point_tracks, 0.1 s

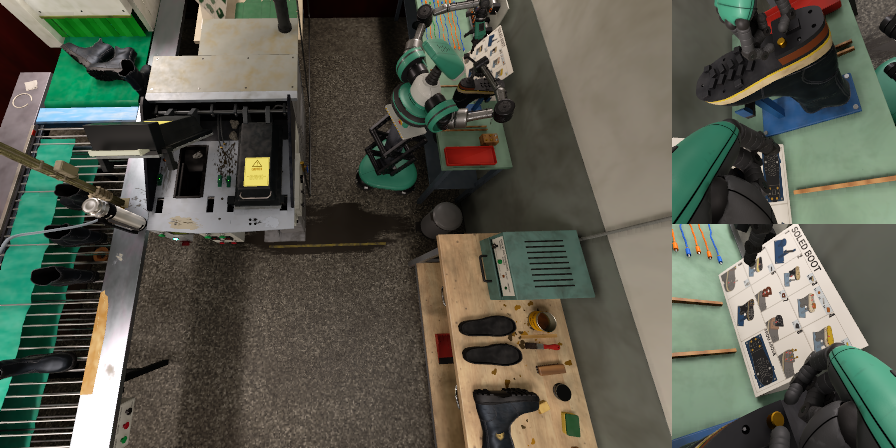R 882 -945 1704, 0 25 97, 68 -71 18, 11, tips 17 29 106, 17 66 108, 6 44 74, -10 41 65, -21 40 57. L 867 -1175 1720, -11 5 99, -38 -93 1, 71, tips 15 12 123, 15 -104 124, 6 -43 74, -10 -40 66, -21 -39 59. Base. Camera 2448, 1 -27 -96
0: (481.4, 61.3, 1.587)
1: (469.9, 78.4, 1.701)
2: (472.7, 75.5, 1.707)
3: (0.017, 0.029, 0.106)
4: (0.017, 0.066, 0.108)
5: (0.006, 0.044, 0.074)
6: (-0.010, 0.041, 0.065)
7: (-0.021, 0.040, 0.057)
10: (479.7, 28.7, 1.601)
11: (465.0, 36.7, 1.721)
12: (470.3, 49.5, 1.720)
13: (0.015, 0.012, 0.123)
14: (0.015, -0.104, 0.124)
15: (0.006, -0.043, 0.074)
16: (-0.010, -0.040, 0.066)
17: (-0.021, -0.039, 0.059)
base: (0.000, 0.000, 0.000)

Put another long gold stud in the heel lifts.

0: (481.6, 61.1, 1.586)
1: (470.1, 78.2, 1.699)
2: (472.9, 75.3, 1.705)
3: (0.017, 0.028, 0.106)
4: (0.017, 0.065, 0.108)
6: (-0.010, 0.041, 0.066)
7: (-0.022, 0.040, 0.059)
10: (479.8, 28.7, 1.601)
11: (465.1, 36.7, 1.720)
12: (470.4, 49.5, 1.720)
14: (0.016, -0.105, 0.124)
17: (-0.021, -0.040, 0.059)
